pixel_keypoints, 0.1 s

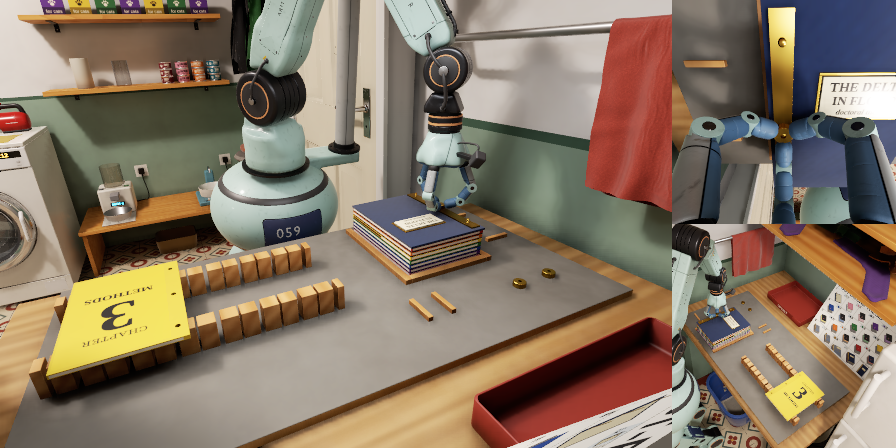R 202 -31 767, 4 92 40, -99 0 11, 14, tips 0 -15 132, 12 7 131, -14 8 132. Base. Camera 363, -4 -92 -40

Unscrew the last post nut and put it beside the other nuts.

R606383500607473507598476493t500506497i493495494m509495494 B500500500
